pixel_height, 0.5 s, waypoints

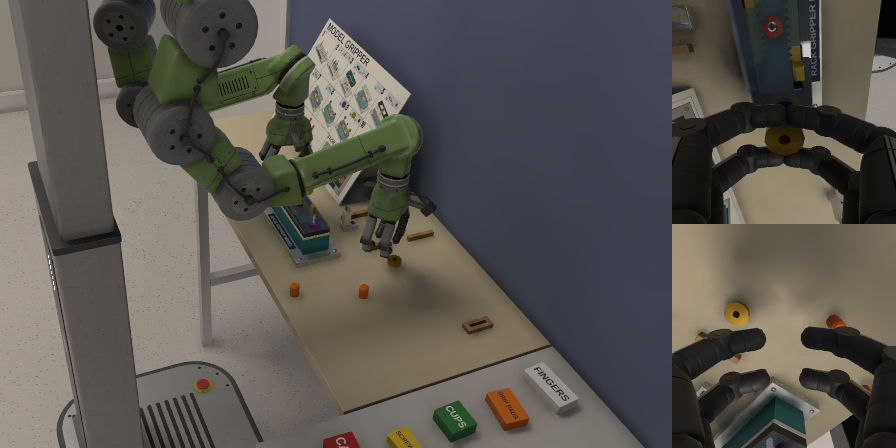R 167 965 1210, 0 100 0, -42 0 -91, 24, tips 18 -20 130, 18 20 131, -18 20 130, -18 -20 130. L -35 947 1415, 0 100 1, -96 0 -30, 0, tips 18 7 129, 18 -6 129, -18 -6 129, -18 6 129. Base. Camera 1050, 5 60 80, 100 -8 0

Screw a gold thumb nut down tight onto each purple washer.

R382245085500500500499t500500500i500500500m500500500r500500500 L286176097500500500500t500494497i500508495m500510495r500490495 B500500500
